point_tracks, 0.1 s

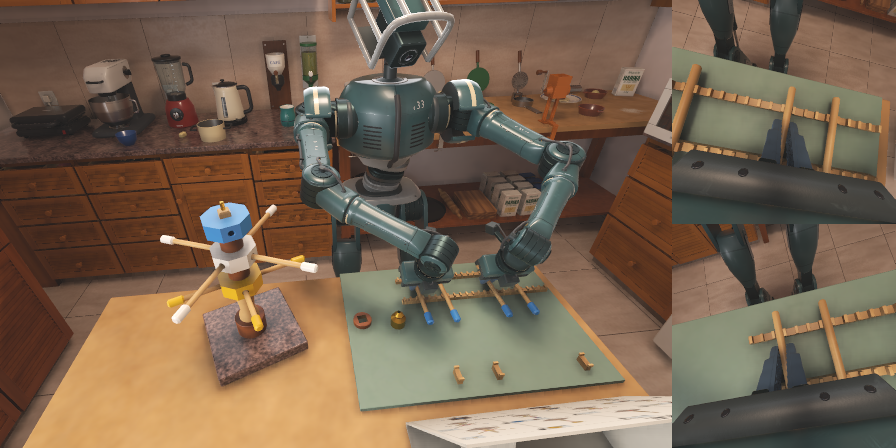R 202 154 879, -2 45 89, 100 -7 6, 9. L 386 140 890, -3 45 89, 100 -7 6, 9. Base. Camera 655, -3 -83 -56
0: (427.1, 267.9, 0.772)
1: (409.4, 284.5, 0.878)
2: (420.6, 283.5, 0.880)
10: (508.1, 261.3, 0.783)
11: (491.5, 277.3, 0.891)
12: (480.6, 278.2, 0.889)
base: (0.000, 0.000, 0.000)

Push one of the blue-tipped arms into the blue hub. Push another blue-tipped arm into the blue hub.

0: (427.5, 265.7, 0.768)
1: (411.4, 282.4, 0.875)
2: (419.2, 281.8, 0.876)
10: (508.6, 259.7, 0.780)
11: (490.3, 276.1, 0.888)
12: (482.6, 276.7, 0.887)
